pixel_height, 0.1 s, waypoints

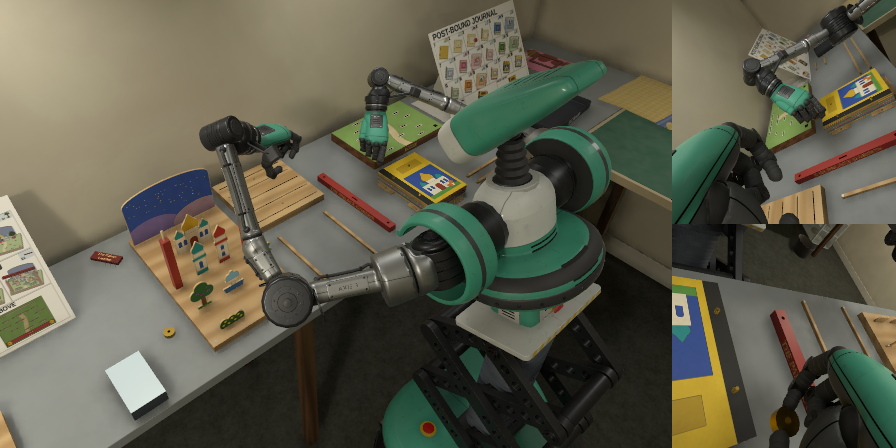R 114 916 1236, -1 100 1, -7 1 -100, 10, tips 18 29 107, 18 63 108, 6 45 62, -10 43 56, -22 42 51. L -113 729 968, 15 96 21, -56 26 -79, 17, tips 17 -24 106, 17 -69 108, 7 -43 74, -10 -40 66, -21 -39 59. Base. Camera 992, 0 68 73, 100 0 0

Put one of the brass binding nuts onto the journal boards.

R391172052500453498490t500505498i501491496m500499501r500500500l500500500 L286165262500500500500t500500500i500500500m500500499r500500500l500500499 B500499500
